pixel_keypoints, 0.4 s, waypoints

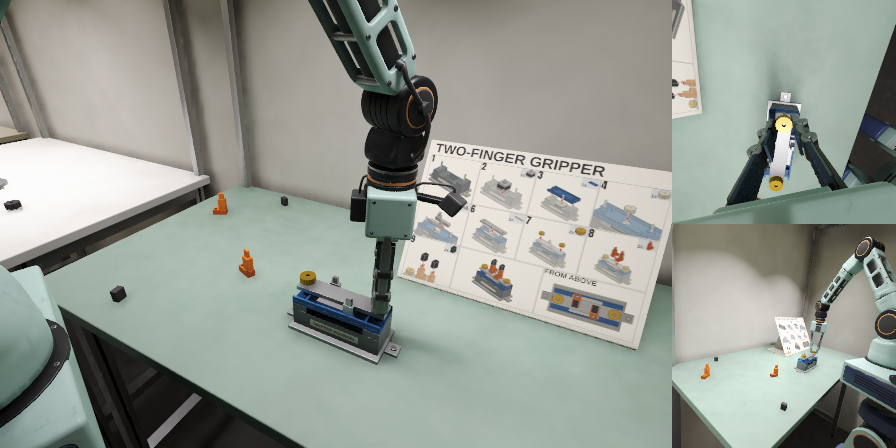R 69 106 548, -2 88 47, -10 47 -88, 26. Base. Camera 460, 1 -88 -47

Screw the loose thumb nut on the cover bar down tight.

R550499499552595479534608520 B500500500
